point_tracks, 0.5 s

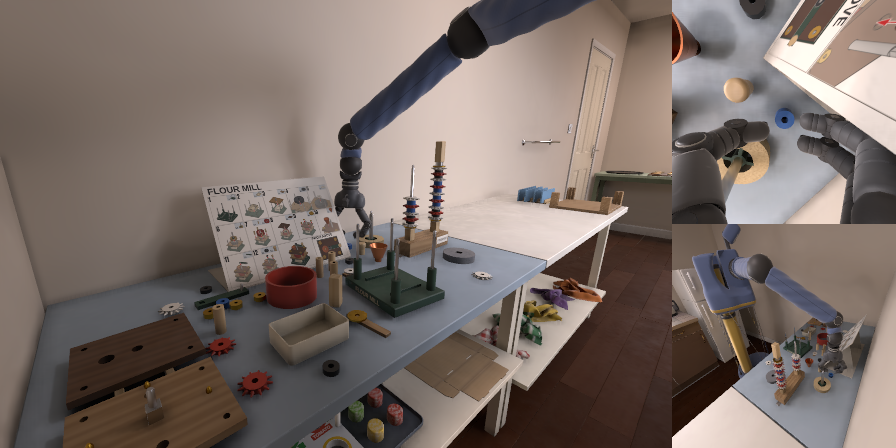R 46 47 1123, -2 97 24, -95 -10 29, 34, tips 0 -29 158, 15 27 160, -15 28 160. Base. Camera 376, -1 -97 -25
0: (348.6, 203.6, 1.094)
1: (354.6, 236.4, 1.115)
2: (340.5, 234.9, 1.131)
3: (0.000, -0.029, 0.158)
4: (0.015, 0.027, 0.160)
5: (-0.015, 0.028, 0.160)
base: (0.000, 0.000, 0.000)

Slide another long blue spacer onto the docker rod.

0: (348.9, 203.6, 1.095)
1: (354.8, 236.4, 1.116)
2: (340.9, 234.9, 1.132)
3: (0.000, -0.029, 0.159)
4: (0.015, 0.027, 0.161)
